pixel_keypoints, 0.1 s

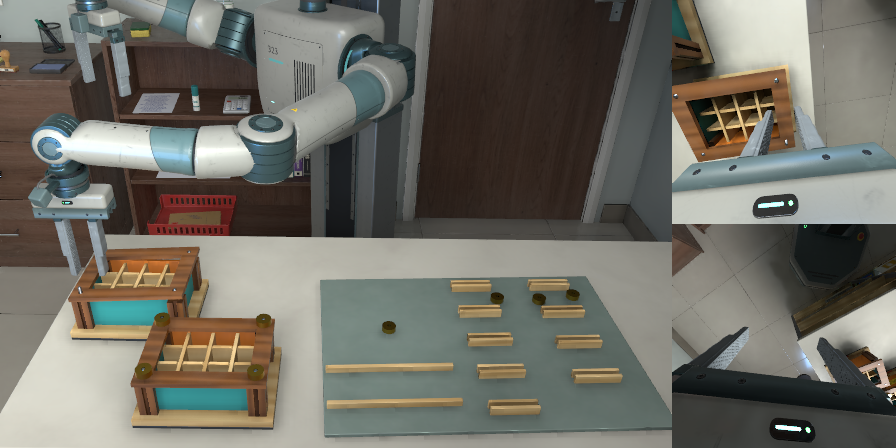R -517 -317 1438, -1 85 53, 77 34 -54, 128. L -460 81 1190, -1 85 52, -100 -2 1, 40. Base. Camera 801, 1 -85 -52

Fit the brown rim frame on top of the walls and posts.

R261209500 L244460487240545489272546488 B500500500
